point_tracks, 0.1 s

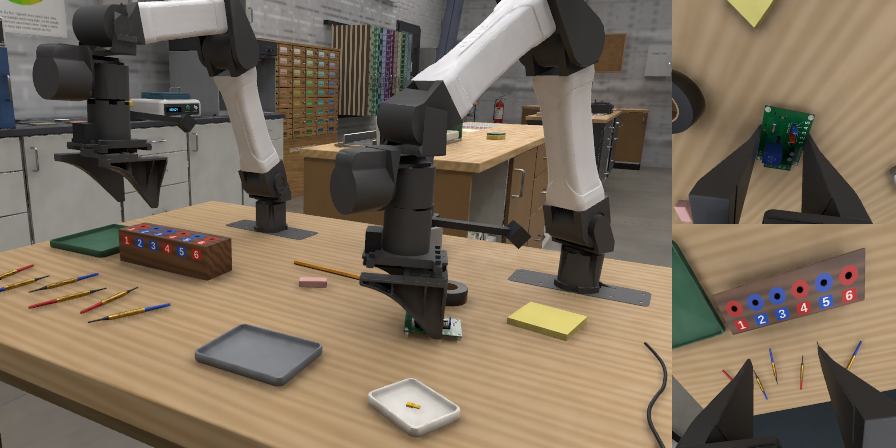R -306 -41 865, -4 98 20, 84 14 -52, 75. L 125 120 698, -3 97 25, -16 25 -96, 49. Camera 293, 2 -97 -24
0: (133.8, 117.0, 0.841)
1: (116.3, 192.9, 0.890)
2: (157.2, 200.0, 0.840)
10: (443.6, 226.7, 0.668)
11: (435.9, 332.1, 0.665)
12: (435.2, 309.1, 0.731)

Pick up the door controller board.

10: (445.6, 227.1, 0.665)
11: (430.8, 331.0, 0.667)
12: (442.7, 310.7, 0.726)
